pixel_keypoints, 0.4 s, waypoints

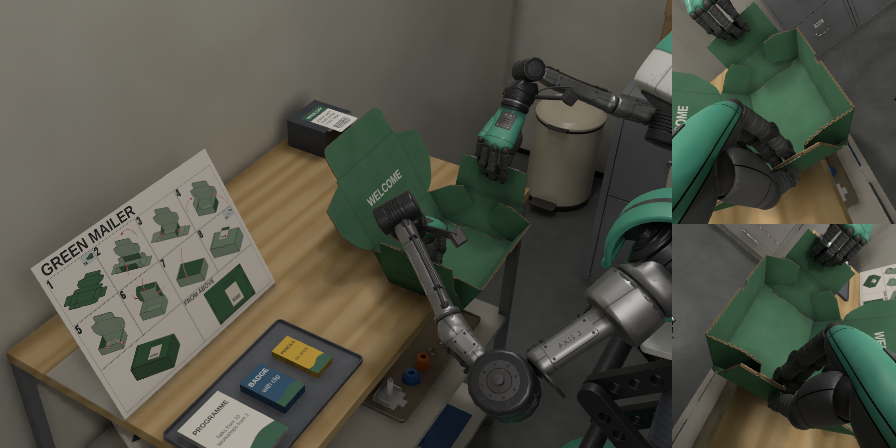R 344 -100 1841, -2 82 57, -55 46 -69, 0, tips 15 39 125, 22 51 126, 5 52 125, -13 52 122, -27 50 109. L 170 81 1611, 3 78 62, -50 55 -67, 0, tips 16 -41 123, 22 -54 125, 4 -55 125, -12 -55 122, -27 -53 109. Base. Camera 1954, -1 -80 -60

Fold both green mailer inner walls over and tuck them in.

R653385476658438489654448492t503532484i497482492m500494497r501497499l500499499 L606466531590559508596554513t503477488i498512495m500507497r501504498l500500500 B500500500
